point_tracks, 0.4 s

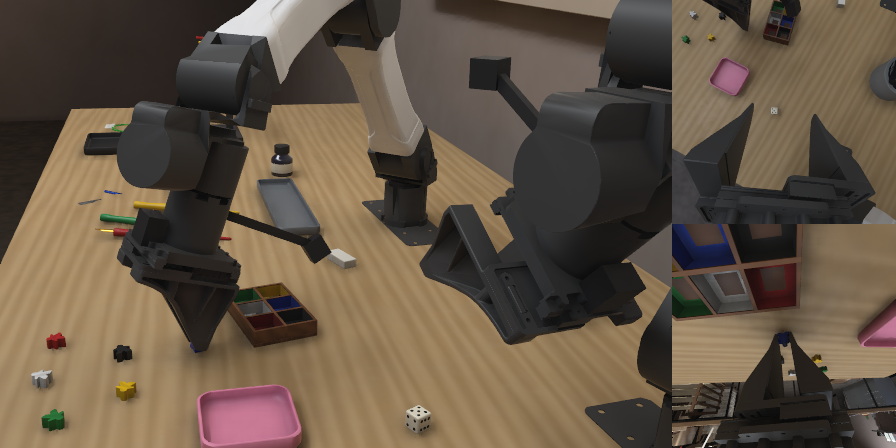R -134 110 751, -32 93 16, 52 31 -80, 15. L 104 27 587, -42 56 72, 85 -5 53, 75. Camera 378, 2 -94 -34
0: (236.1, 221.0, 0.732)
1: (192.9, 327.3, 0.765)
2: (206.1, 342.4, 0.737)
10: (568.6, 161.8, 0.501)
11: (514.0, 253.8, 0.612)
12: (421.0, 262.4, 0.562)

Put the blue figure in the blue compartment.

0: (259.6, 170.7, 0.737)
1: (217.0, 279.7, 0.766)
2: (225.9, 289.2, 0.746)
10: (568.7, 161.8, 0.501)
11: (514.0, 253.8, 0.612)
12: (421.0, 262.4, 0.562)
